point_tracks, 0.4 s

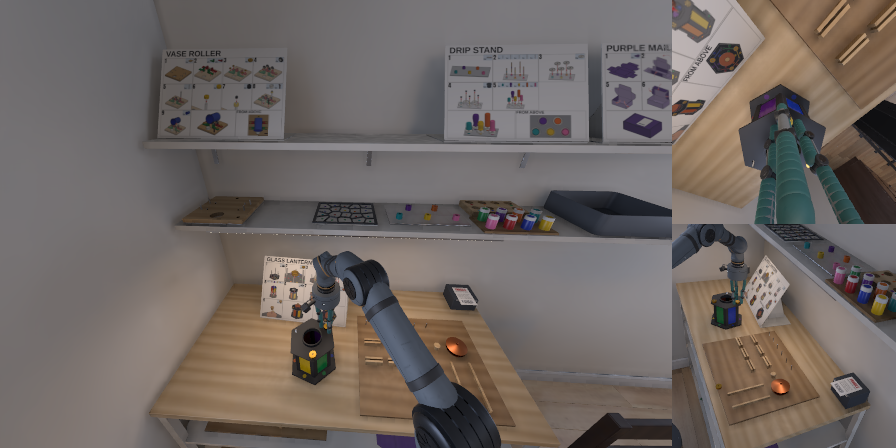R -35 398 882, 0 88 47, 99 7 -13, 30. Base. Camera 919, 0 -88 -47
0: (325.5, 302.3, 0.826)
1: (319.8, 323.4, 0.885)
2: (332.4, 325.0, 0.879)
base: (0.000, 0.000, 0.000)

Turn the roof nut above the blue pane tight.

0: (325.5, 302.2, 0.826)
1: (321.4, 328.2, 0.866)
2: (330.4, 320.2, 0.898)
